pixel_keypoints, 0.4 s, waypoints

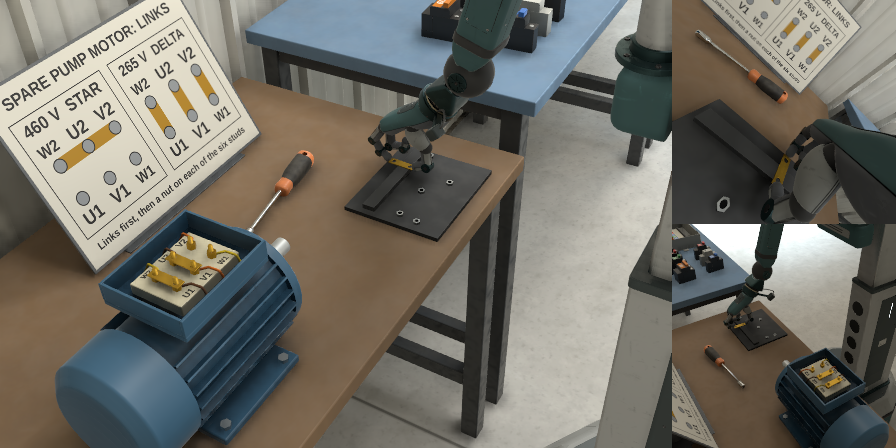R 113 -98 1446, 7 76 64, -81 -33 48, 26, tips 16 18 107, 16 75 108, 6 44 70. Base. Camera 868, -6 -77 -64

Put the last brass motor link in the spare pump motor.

R563315496572410498556402493t500505499i500496499m500500496 B500500500
